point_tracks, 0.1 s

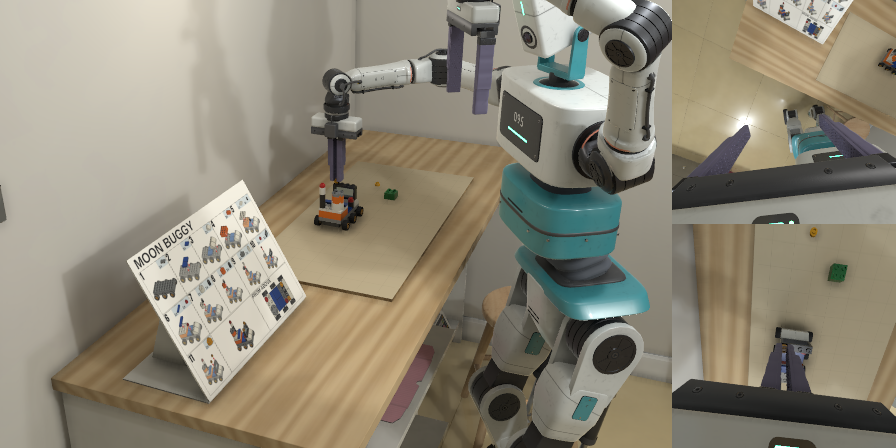R 2 -130 2189, 0 91 42, 92 17 -36, 8. L 229 -226 1424, 0 91 42, -19 -41 89, 128. Base. Camera 923, 0 -91 -42
0: (335.7, 132.6, 2.139)
1: (330.9, 174.3, 2.194)
2: (340.6, 175.8, 2.184)
10: (470.2, 25.8, 1.373)
11: (451.9, 83.8, 1.490)
12: (480.0, 106.7, 1.358)
base: (0.000, 0.000, 0.000)

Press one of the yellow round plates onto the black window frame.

0: (335.7, 130.9, 2.137)
1: (331.2, 172.7, 2.192)
2: (340.3, 174.1, 2.183)
10: (470.0, 25.8, 1.374)
11: (451.7, 83.7, 1.490)
12: (479.8, 106.6, 1.358)
